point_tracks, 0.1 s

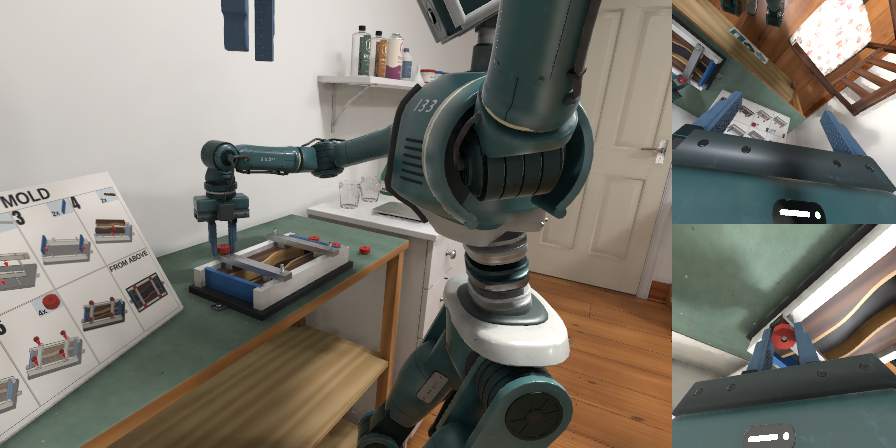R -254 55 973, -4 96 28, 88 -10 46, 29. L -86 -183 440, -4 96 28, -4 28 -96, 110. Base. Camera 1262, 4 -96 -28
0: (220.2, 195.4, 0.939)
1: (211.1, 248.9, 0.962)
2: (232.9, 246.2, 0.984)
10: (249.3, -94.2, 0.405)
11: (233.6, 34.9, 0.377)
12: (263.7, 49.9, 0.502)
base: (0.000, 0.000, 0.000)

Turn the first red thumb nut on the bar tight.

0: (220.2, 195.5, 0.939)
1: (207.9, 249.3, 0.958)
2: (235.9, 245.8, 0.987)
